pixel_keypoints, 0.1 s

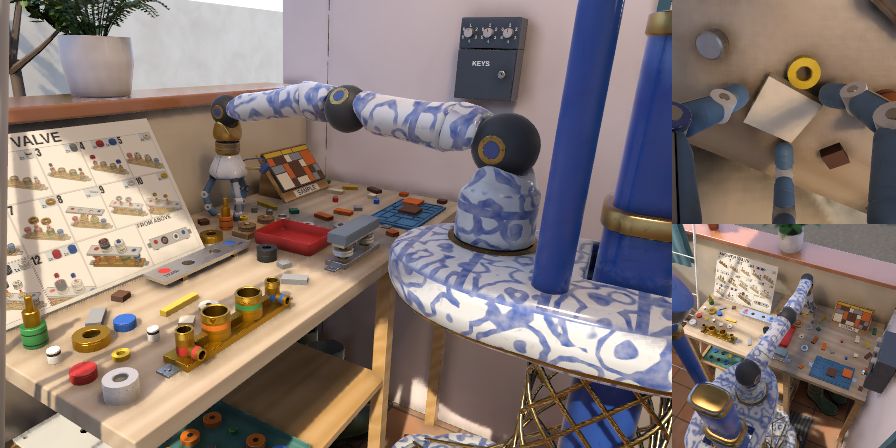R -270 -33 1294, -4 94 34, -48 28 -83, 64, tips 0 -40 147, 35 20 146, -34 20 147. Base. Camera 1193, 3 -95 -32

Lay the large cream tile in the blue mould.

R392411501403475498384487503i499500501m500500500 B500500500
